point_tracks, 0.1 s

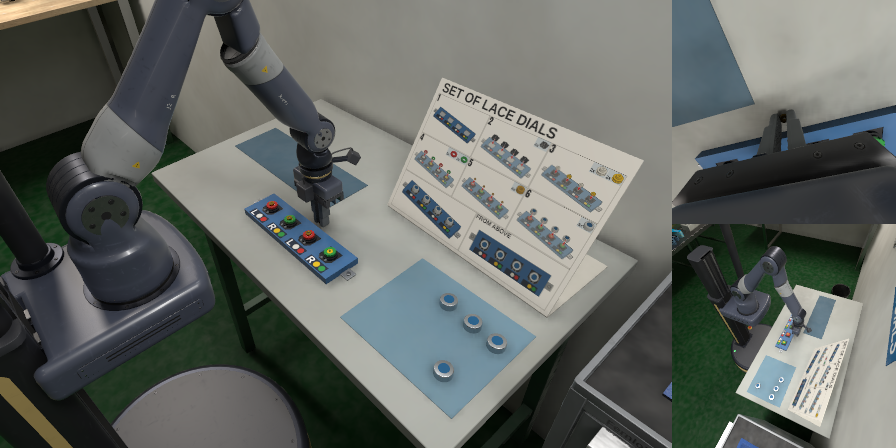R -32 -12 1079, 6 75 66, 65 48 -60, 11. Base. Camera 710, -6 -75 -65
0: (315.9, 173.6, 1.000)
1: (316.2, 214.4, 1.089)
2: (324.9, 220.9, 1.070)
base: (0.000, 0.000, 0.000)

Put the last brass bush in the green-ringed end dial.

0: (315.1, 165.7, 0.983)
1: (315.7, 207.9, 1.071)
2: (324.1, 214.0, 1.054)
